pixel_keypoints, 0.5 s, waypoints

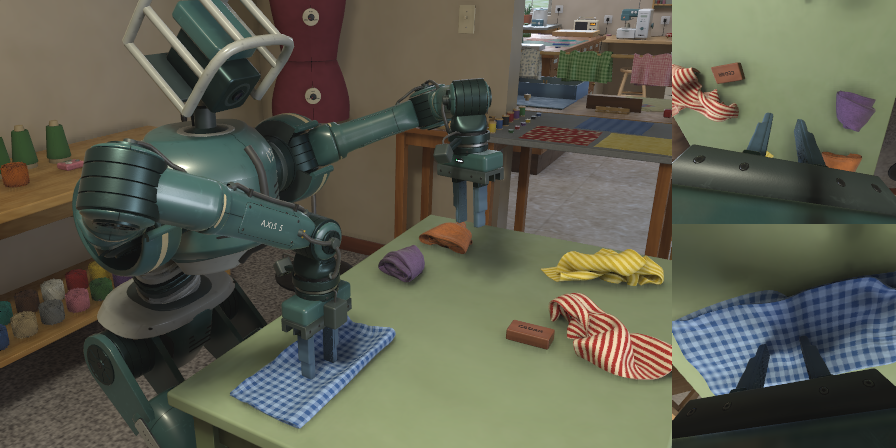R -25 212 992, 2 93 36, 60 -30 74, 43. L 237 -12 1136, 8 95 31, -59 -20 78, 31. Base. Camera 1362, -2 -94 -35

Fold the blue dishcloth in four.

R480602500475715509491696494 L631389500 B500500500
